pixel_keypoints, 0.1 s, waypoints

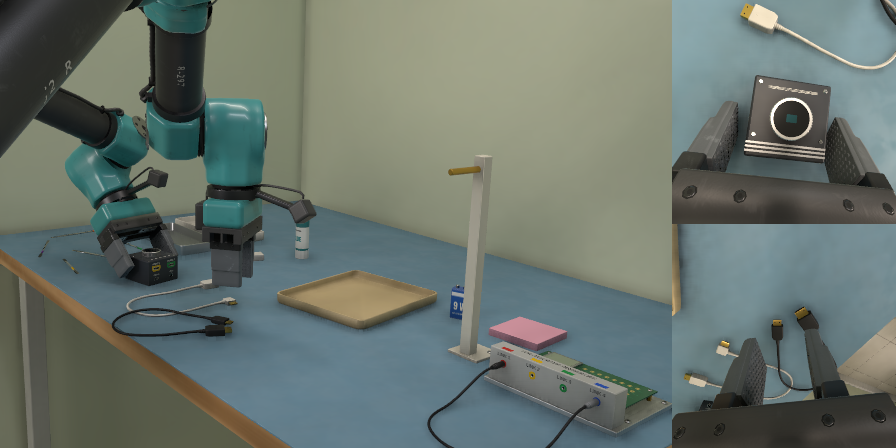R -137 64 1032, -4 98 21, -19 20 -96, 39. L -308 60 1256, 50 83 -23, -62 16 -77, 78. Camera 1173, 4 -97 -22

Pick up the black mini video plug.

R383457520392578516373594523 L274475510285562500335546500
